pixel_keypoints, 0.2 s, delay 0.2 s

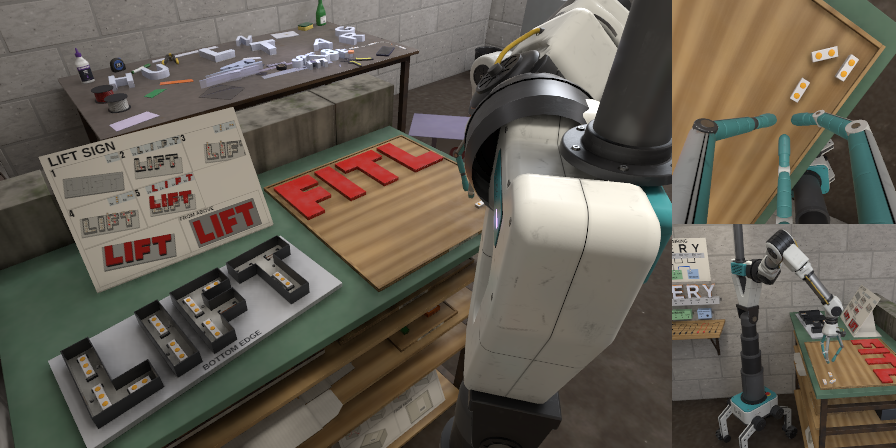R 338 -84 1115, 3 80 60, 59 47 -65, 22, tips 0 -17 200, 15 9 199, -15 9 199. Base. Camera 1549, -3 -80 -60

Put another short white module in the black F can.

R656393529640450529655462525t500501500i500500500m501499500 B500500500
